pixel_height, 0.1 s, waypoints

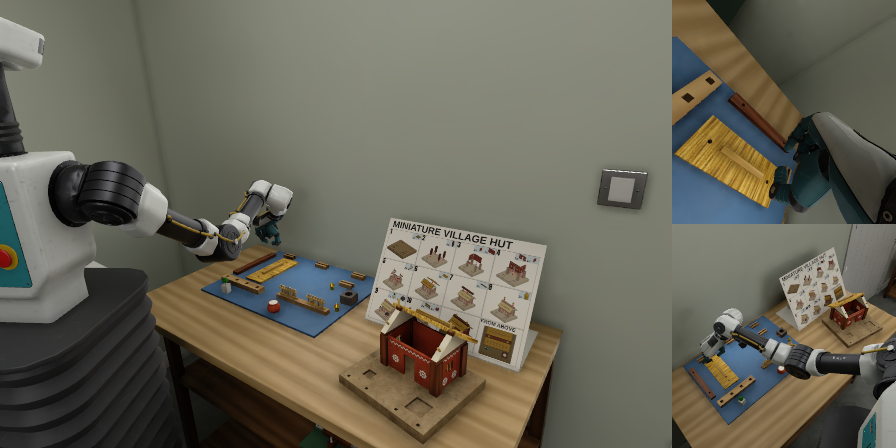R -254 554 1381, 16 97 20, -79 0 62, 12, tips 17 28 107, 17 66 108, 6 43 74, -10 41 66, -22 39 60. Base. Camera 665, -2 33 94, 100 5 0

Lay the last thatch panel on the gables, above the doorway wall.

R271248092500500500501t500499500i500501500m500500500r500500500l500500500 B501500500
